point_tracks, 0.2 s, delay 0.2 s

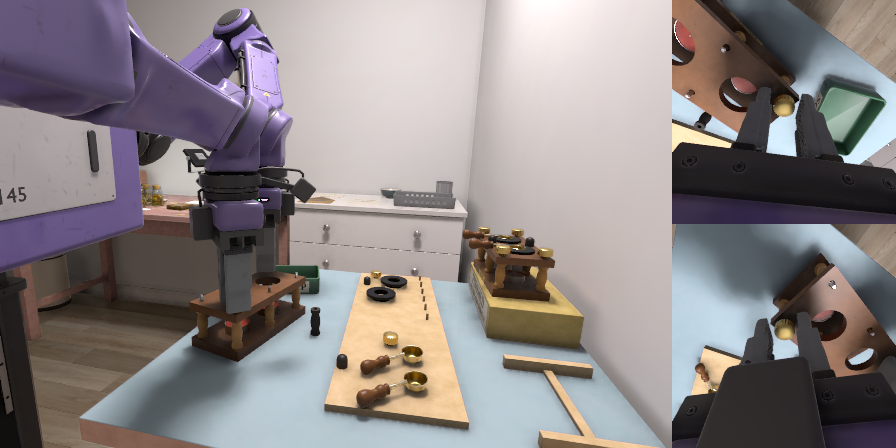R -126 90 455, -2 98 19, -48 -18 86, 27. L -115 61 603, -2 98 20, -14 -20 97, 27. Base. Camera 263, 2 -98 -20
0: (230.6, 199.3, 0.432)
1: (238.7, 302.1, 0.435)
2: (229.5, 288.8, 0.476)
10: (264.2, 186.9, 0.579)
11: (265.9, 255.7, 0.626)
12: (264.7, 264.3, 0.580)
base: (0.000, 0.000, 0.000)

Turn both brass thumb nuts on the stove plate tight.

0: (230.8, 199.4, 0.432)
1: (236.7, 299.5, 0.443)
2: (231.4, 291.3, 0.468)
10: (264.3, 186.9, 0.579)
11: (265.8, 257.3, 0.617)
12: (264.8, 262.4, 0.589)
